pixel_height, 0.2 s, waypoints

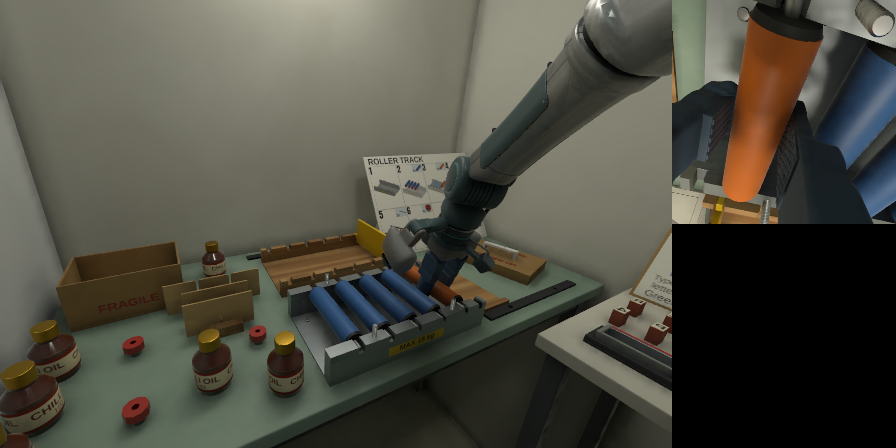R 192 335 531, -13 96 25, -89 -1 -45, 33. Base. Camera 377, 1 34 94, 100 -3 0

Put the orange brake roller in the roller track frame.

R423291037500500500490
